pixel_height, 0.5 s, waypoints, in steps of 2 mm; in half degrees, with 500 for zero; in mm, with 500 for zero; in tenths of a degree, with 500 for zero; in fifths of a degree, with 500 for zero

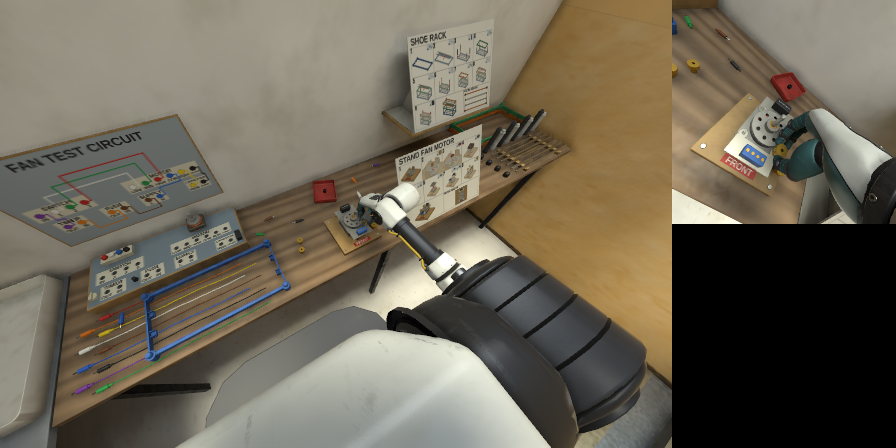R 110 657 482, -1 100 -2, -54 1 84, 14, tips 15 33 124, 24 62 125, 6 63 125, -10 43 56, -22 42 51. Base. Head -29 55. Camera 1553, 0 82 57, 100 0 0

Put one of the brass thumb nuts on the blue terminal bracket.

R365218448501627499486t501507498i499495499m500495498r500500500l501500500 B500500499
